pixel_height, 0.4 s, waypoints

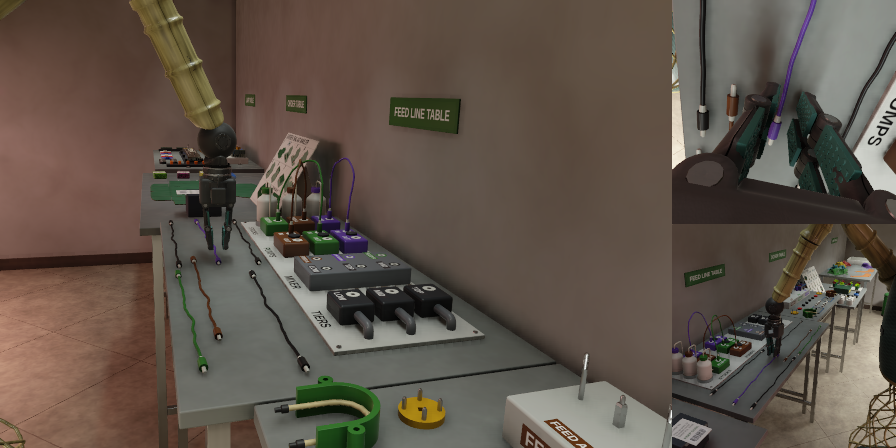R -264 330 1252, 0 100 0, 97 0 25, 20. Camera 378, 1 22 98, 100 -4 0

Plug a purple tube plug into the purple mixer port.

R217243040500498500500
